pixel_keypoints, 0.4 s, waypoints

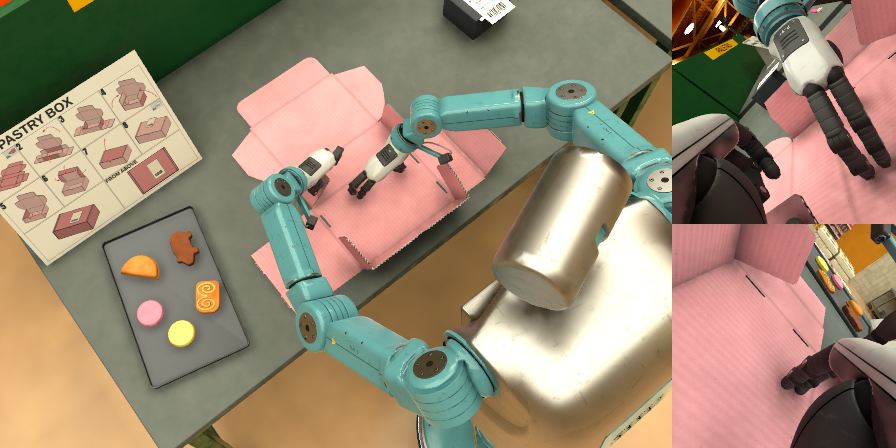R 96 -95 1692, -4 30 95, -85 50 -19, 96, tips 15 -12 122, 21 99 126, 4 107 125. L -19 -110 1661, 17 12 98, -57 82 0, 25, tips 17 -20 106, 16 -76 107, 6 -44 74. Base. Camera 1527, -6 -40 -91

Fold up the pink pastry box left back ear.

R548410509563423507524458509t502504501i501490502m500500500 L492406522495436520508409520t500501501i500500500m500500501 B500500500
